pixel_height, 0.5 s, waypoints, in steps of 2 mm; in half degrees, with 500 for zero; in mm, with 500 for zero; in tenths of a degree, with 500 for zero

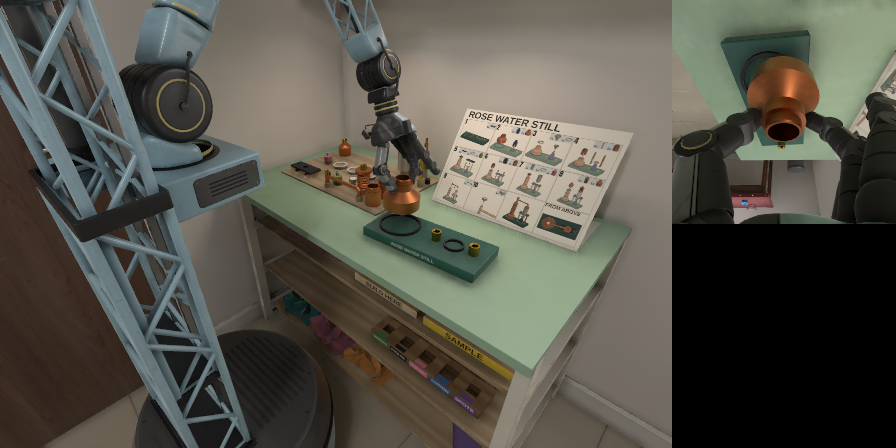R 155 386 845, 21 95 -23, 78 -2 62, 48, tips 0 -37 176, 30 102 174, 0 34 177, -30 102 174. Base. Camera 1285, -3 52 86, 100 5 0

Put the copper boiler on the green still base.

R403190444500505500485t500511497i500500500m500483496r500505497 B500500500
